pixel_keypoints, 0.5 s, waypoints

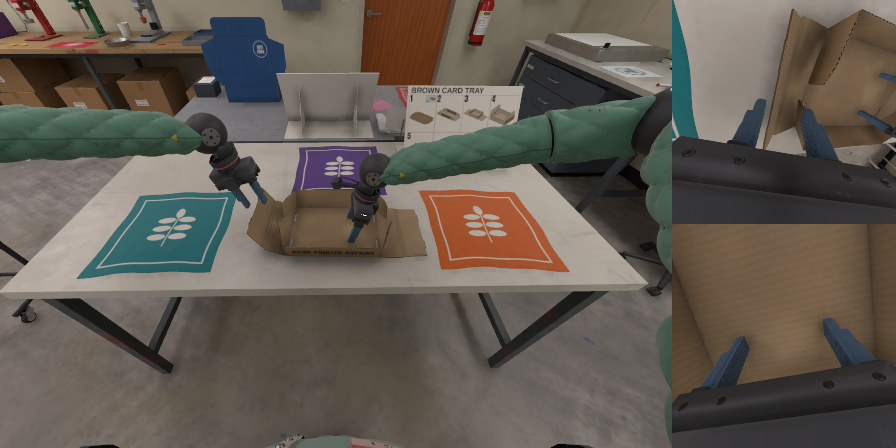R 46 8 791, -26 67 69, 2 -71 70, 90. L -227 -64 724, 31 67 68, 95 -20 -23, 43. Base. Head 0 45. Camera 586, 0 -70 -71

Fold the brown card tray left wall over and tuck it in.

R527462506514525506514486505 L375415509415462503394471509 B500500500 E500499
